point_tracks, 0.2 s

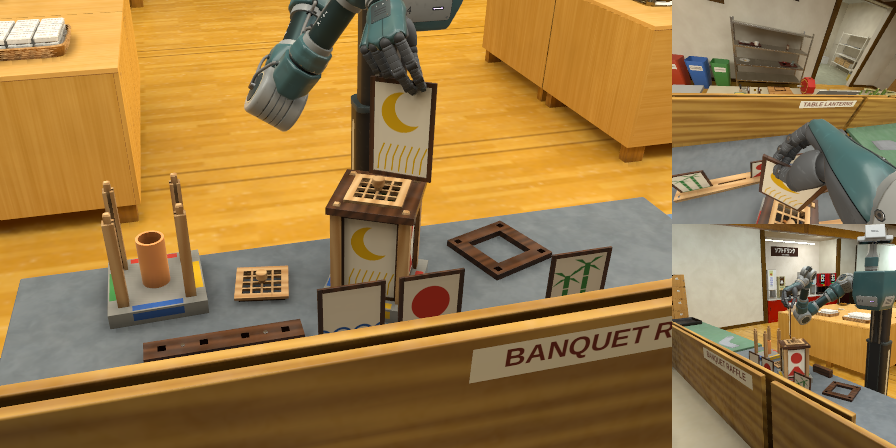R 124 -217 1076, 41 87 27, -32 42 -85, 0, tips 16 38 124, 24 53 125, 7 52 125, -10 43 56, -22 42 51. Base. Camera 800, 0 -86 -51
0: (385.1, 8.5, 1.043)
1: (416.7, 81.1, 1.084)
2: (413.8, 84.3, 1.067)
3: (0.016, 0.038, 0.124)
4: (0.024, 0.053, 0.125)
5: (0.007, 0.052, 0.125)
6: (-0.010, 0.043, 0.056)
7: (-0.022, 0.042, 0.051)
base: (0.000, 0.000, 0.000)

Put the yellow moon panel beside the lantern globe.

0: (353.3, -2.9, 1.056)
1: (383.9, 70.9, 1.092)
2: (378.6, 73.8, 1.076)
3: (0.016, 0.048, 0.121)
4: (0.022, 0.050, 0.124)
5: (0.006, 0.046, 0.123)
6: (-0.010, 0.044, 0.056)
7: (-0.021, 0.042, 0.051)
